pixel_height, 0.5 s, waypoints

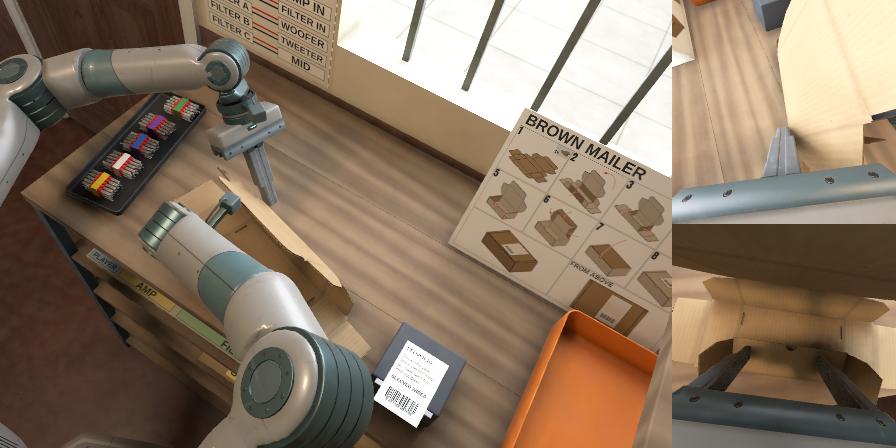R -88 861 448, 28 93 25, 67 0 -74, 120. L -46 815 594, 30 88 -36, -74 -2 -67, 0. Base. Camera 888, 8 83 55, 100 -10 0

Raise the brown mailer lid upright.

R238280015530501465501 L246217052487501517501 B500500500
